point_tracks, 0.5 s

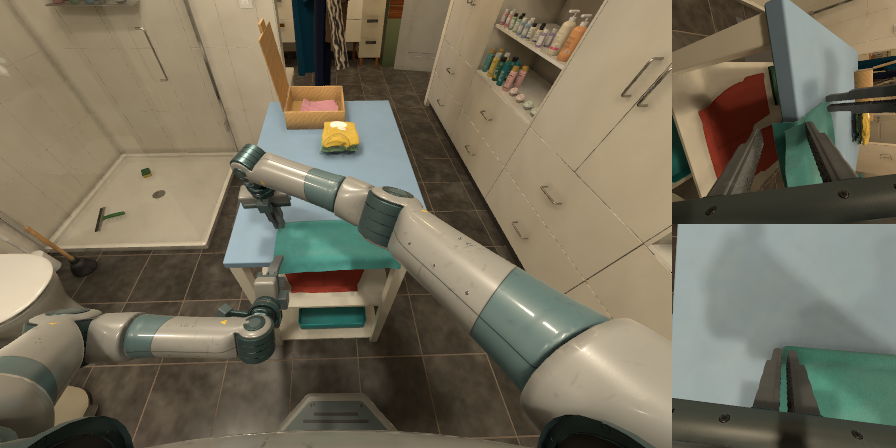R -178 -1 810, 7 53 85, 100 -6 -4, 8. L -162 132 744, -3 -35 94, -1 -94 -35, 59. Base. Head 0 50. Camera 638, 0 -64 -77
0: (267.2, 199.5, 0.708)
1: (273.8, 222.9, 0.810)
2: (282.7, 222.4, 0.809)
10: (270.0, 294.1, 0.631)
11: (277.4, 256.5, 0.730)
12: (279.9, 280.6, 0.758)
base: (0.000, 0.000, 0.000)
head: (-0.002, 0.872)

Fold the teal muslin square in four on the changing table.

0: (267.6, 200.3, 0.711)
1: (274.8, 223.5, 0.813)
2: (282.3, 223.1, 0.812)
10: (270.0, 294.1, 0.632)
11: (277.5, 256.9, 0.731)
12: (279.9, 280.9, 0.758)
